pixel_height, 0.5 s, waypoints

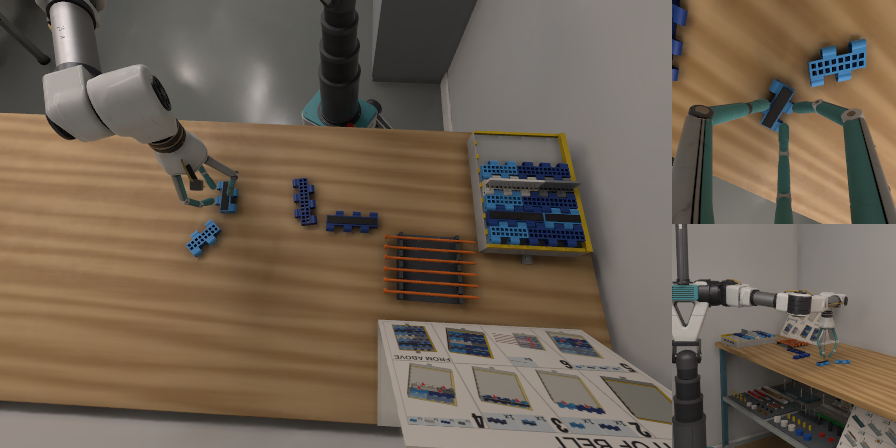R -275 630 304, 1 100 0, -100 1 -2, 33, tips 0 -29 199, 17 10 200, -17 9 200. Base. Camera 682, 0 94 34, 100 0 0

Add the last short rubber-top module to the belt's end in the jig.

R220198019500500500501t500500500i500500500m500500500 B500501500
